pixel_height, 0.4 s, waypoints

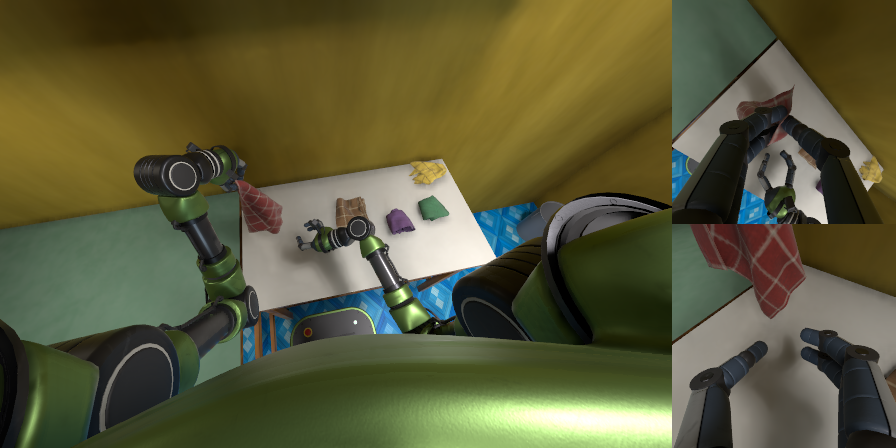R -114 737 338, -68 57 47, 57 0 82, 36, tips 0 -27 145, 12 26 146, -12 26 146. L -276 506 400, -9 92 39, 61 -26 75, 0, tips 0 5 147, 12 -5 148, -12 -5 147. Base. Head -11 63. Camera 853, 0 89 45, 100 0 0

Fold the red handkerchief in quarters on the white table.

R288227153507477512501t500500500i500500500m500500500 L237178347t500486493i500513494m500510496 B500500500 E500500
